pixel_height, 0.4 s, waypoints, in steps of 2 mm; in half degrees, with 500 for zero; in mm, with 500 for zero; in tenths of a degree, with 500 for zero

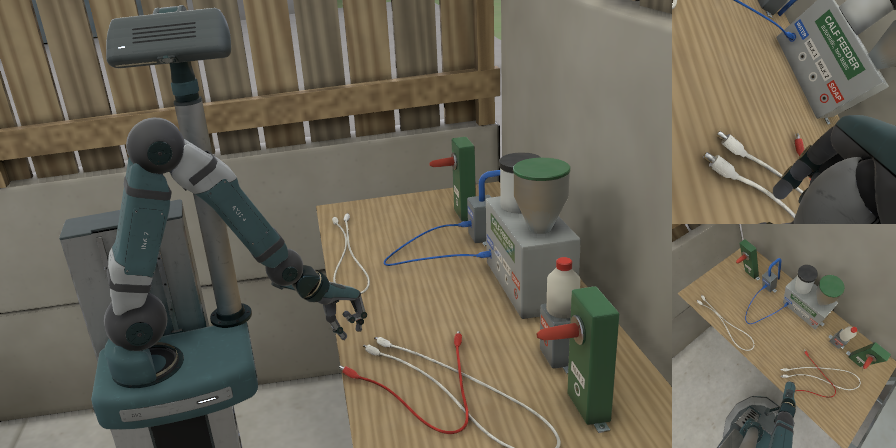R -59 849 1275, 14 99 -10, 84 -6 54, 13, tips 15 27 124, 15 67 125, 7 43 74. Base. Camera 1780, -5 42 91, 99 11 0

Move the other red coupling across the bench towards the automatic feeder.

R339342452489485500499t500500500i499501499m500500500 B500500500
